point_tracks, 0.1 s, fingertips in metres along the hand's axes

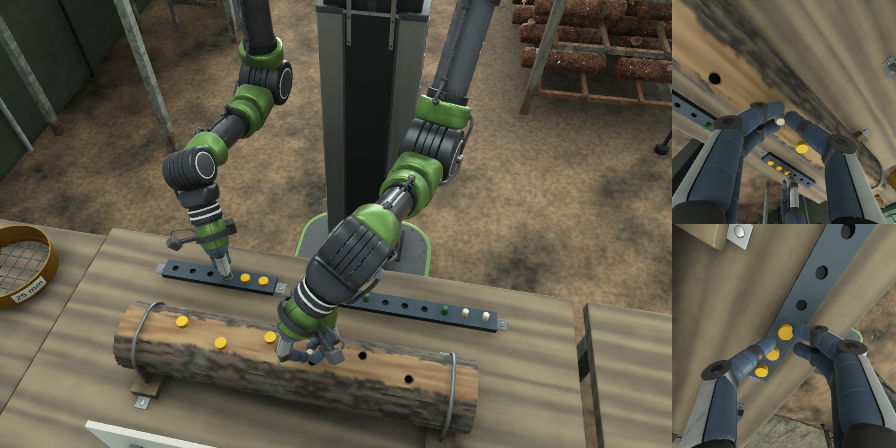R -234 90 1077, 2 63 78, -39 -71 59, 18, tips 0 -18 146, 12 18 147, -12 17 146. L -44 206 824, -3 65 76, -88 34 -32, 1, tips 0 9 145, 12 -8 147, -12 -11 147. Base. Camera 945, -2 -63 -78
0: (210.6, 230.8, 0.984)
1: (225.2, 273.4, 1.066)
2: (220.3, 259.4, 1.088)
3 thumb: (0.000, -0.018, 0.146)
4 index: (0.012, 0.018, 0.147)
5 middle: (-0.012, 0.017, 0.146)
10: (306.1, 313.3, 0.733)
11: (301.2, 355.0, 0.821)
12: (313.2, 349.3, 0.828)
13 thumb: (0.000, 0.009, 0.145)
14 index: (0.012, -0.008, 0.147)
15 middle: (-0.012, -0.011, 0.147)
base: (0.000, 0.000, 0.000)

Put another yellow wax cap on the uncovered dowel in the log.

0: (211.1, 230.9, 0.984)
1: (225.6, 273.3, 1.067)
2: (220.7, 259.1, 1.089)
3 thumb: (0.000, -0.018, 0.145)
4 index: (0.012, 0.017, 0.147)
10: (306.8, 313.7, 0.735)
11: (302.0, 355.0, 0.823)
12: (313.5, 349.6, 0.830)
13 thumb: (0.000, 0.006, 0.145)
14 index: (0.012, -0.006, 0.146)
15 middle: (-0.012, -0.009, 0.146)
